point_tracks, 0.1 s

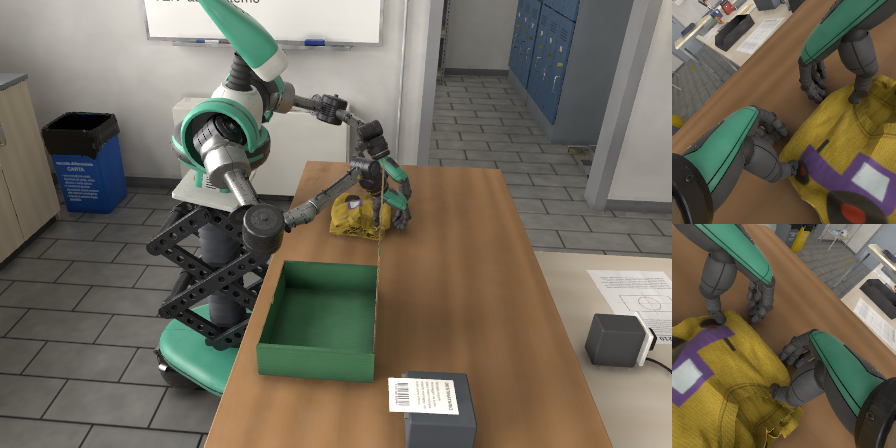R 146 -7 1583, -13 79 60, 95 -7 30, 40, tips 15 19 124, 21 75 126, 4 74 125, -13 75 121, -28 77 110. L 163 -67 1685, -13 91 40, -89 -29 37, 41, tips 15 -19 124, 21 -75 125, 4 -75 125, -12 -75 121, -27 -78 110. Base. Camera 1597, 1 -87 -49
0: (393.8, 185.9, 1.511)
1: (376.0, 221.4, 1.574)
2: (395.5, 219.9, 1.592)
3: (0.015, 0.019, 0.124)
4: (0.021, 0.075, 0.126)
5: (0.004, 0.074, 0.125)
6: (-0.013, 0.075, 0.121)
7: (-0.028, 0.077, 0.110)
10: (394.9, 163.9, 1.637)
11: (379.0, 198.5, 1.696)
12: (397.5, 203.9, 1.674)
13: (0.015, -0.019, 0.124)
14: (0.021, -0.075, 0.125)
15: (0.004, -0.075, 0.125)
16: (-0.012, -0.075, 0.121)
17: (-0.027, -0.078, 0.110)
base: (0.000, 0.000, 0.000)

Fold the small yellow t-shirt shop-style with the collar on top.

0: (393.8, 186.7, 1.512)
1: (376.1, 222.2, 1.575)
2: (395.5, 220.6, 1.593)
10: (394.9, 164.9, 1.639)
11: (379.0, 199.5, 1.698)
12: (397.5, 204.9, 1.676)
13: (0.014, -0.019, 0.124)
